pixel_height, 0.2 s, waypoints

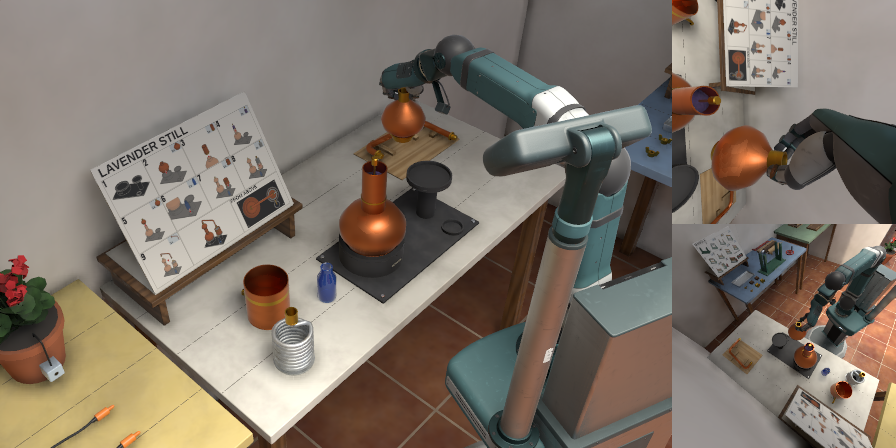R 145 831 1375, 18 78 60, -96 0 28, 20, tips 16 29 124, 22 63 126, 4 64 126. Base. Camera 1264, 0 66 75, 100 0 0

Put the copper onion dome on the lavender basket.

R386098445500489501485t502520493i499486496m500493497
